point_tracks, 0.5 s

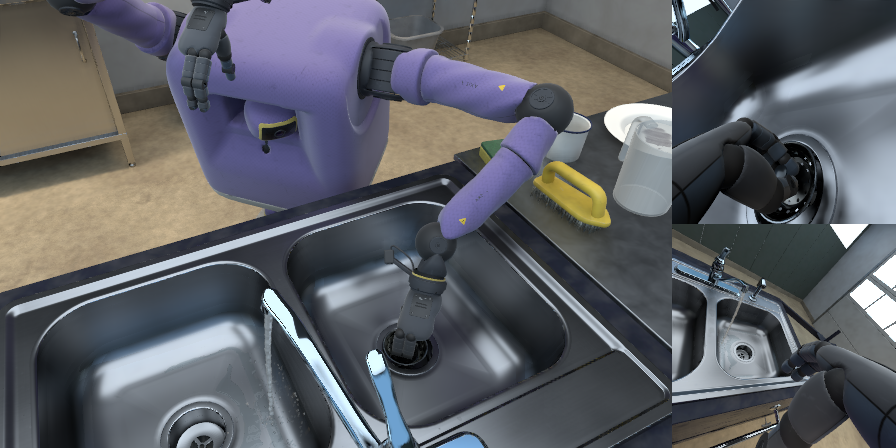R -194 -220 834, 0 74 67, -34 63 -70, 83, tips 17 -11 104, 26 92 107, 7 92 107. L 127 223 952, -1 75 66, 30 -63 72, 0, tips 17 -34 104, 26 -46 105, 7 -46 105. Camera 1027, 0 -75 -67
0: (201.3, 9.9, 0.754)
1: (229.5, 72.5, 0.870)
2: (197.2, 100.9, 0.799)
3: (0.017, -0.011, 0.104)
4: (0.026, 0.092, 0.107)
5: (0.007, 0.092, 0.107)
10: (410.9, 302.1, 0.872)
11: (405.3, 340.2, 0.959)
12: (403.1, 348.9, 0.945)
13: (0.017, -0.034, 0.104)
14: (0.026, -0.046, 0.105)
15: (0.007, -0.046, 0.105)

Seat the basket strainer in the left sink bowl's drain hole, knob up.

0: (201.4, 9.9, 0.754)
1: (229.6, 72.4, 0.870)
2: (197.2, 100.8, 0.799)
10: (412.9, 303.9, 0.877)
11: (407.1, 341.7, 0.964)
12: (404.9, 350.4, 0.949)
13: (0.016, -0.045, 0.100)
14: (0.026, -0.038, 0.101)
15: (0.007, -0.043, 0.104)
